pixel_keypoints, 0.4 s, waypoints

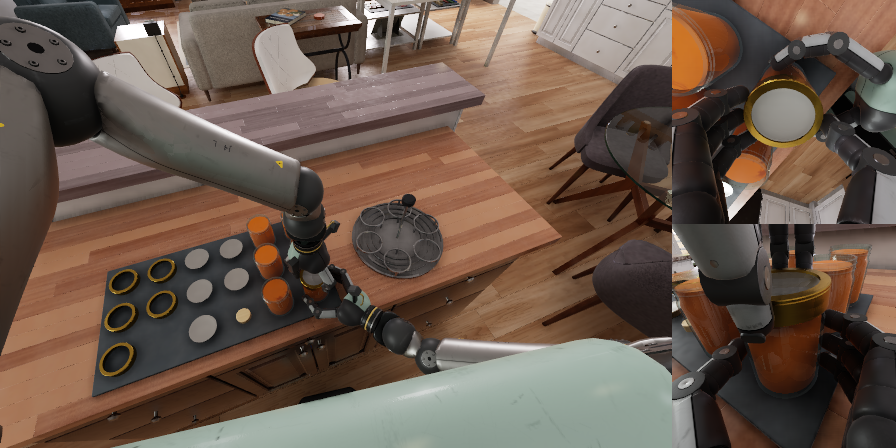R -46 163 727, -81 -38 45, 57 -66 49, 67, tips 0 -43 145, 23 42 146, 0 41 146, -23 41 146. L -56 127 679, 0 60 80, 74 54 -40, 69, tips 0 43 145, 23 -40 147, 0 -44 147, -23 -32 146. Base. Camera 734, 0 -59 -80

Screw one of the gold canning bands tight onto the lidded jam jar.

R520627497469614493492571502t500494500i500507500m500507500r500508500 L473535494491593491461555498t500508500i500493500m500493500r500486500 B500501500
